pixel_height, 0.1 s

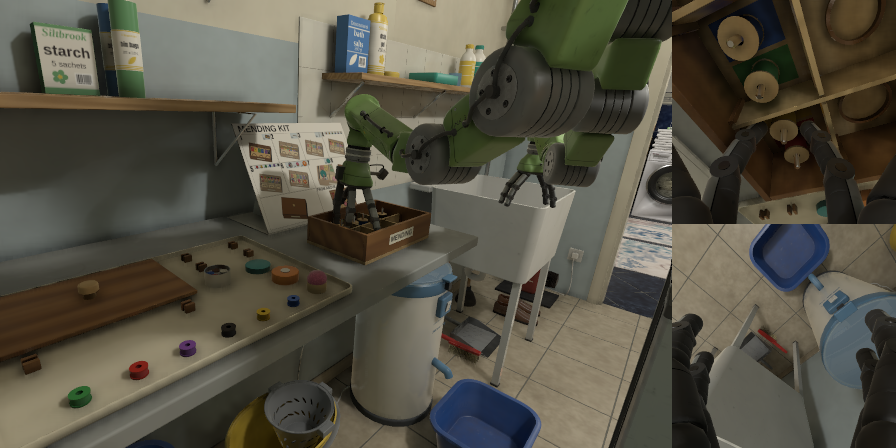R 616 269 1159, 0 100 0, -100 0 -8, 126, tips 18 -74 147, 18 74 147, -18 74 147, -18 -74 147. L 43 278 890, -8 100 -4, 42 0 -91, 126, tips 18 103 128, 18 -105 127, -18 -23 155, -18 24 156. Base. Camera 331, 1 31 95, 100 -5 0

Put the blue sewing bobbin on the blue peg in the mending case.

R526201061 L348215067t500500500i500499499m500499500r500501500 B500500500
